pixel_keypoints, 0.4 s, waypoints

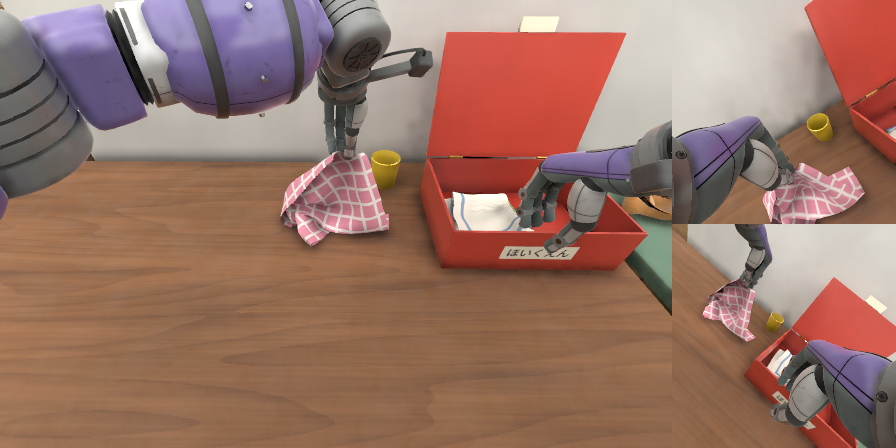R 259 8 398, 0 73 68, -17 -67 72, 28, tips 15 26 124, 21 68 125, 4 68 125, -13 69 121. L 21 -126 523, 0 73 69, 5 69 -73, 0, tips 14 -38 125, 20 -50 126, 3 -49 126, -12 -47 122. Base. Head 0 43. Camera 435, 0 -73 -68

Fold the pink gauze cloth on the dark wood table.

R756380500t500500500i500499500m500500500r500500500 L516267406513397419513387422t502484494i500510496m501504498r500500500 B500500500 E501500
